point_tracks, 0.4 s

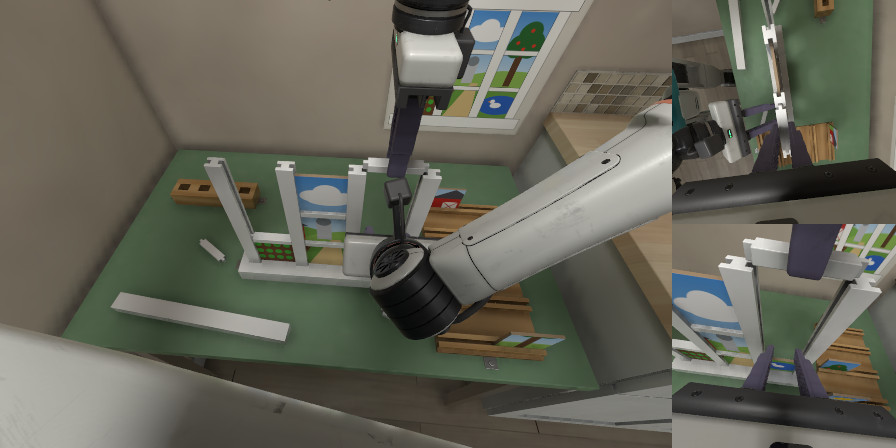R 82 19 506, 6 -16 99, 100 6 -5, 38. L 83 -85 397, 0 60 80, 8 -80 60, 17. Base. Head 13 53. Camera 1340, 0 -60 -80
0: (391.3, 251.0, 0.388)
1: (365.5, 232.7, 0.508)
2: (398.5, 234.8, 0.505)
10: (414.5, 72.1, 0.301)
11: (394.9, 152.2, 0.408)
12: (396.2, 170.1, 0.386)
base: (0.000, 0.000, 0.000)
head: (0.227, 0.926)

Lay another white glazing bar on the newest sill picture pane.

10: (412.2, 80.8, 0.308)
11: (393.8, 161.1, 0.410)
12: (394.4, 170.9, 0.398)
head: (0.225, 0.926)
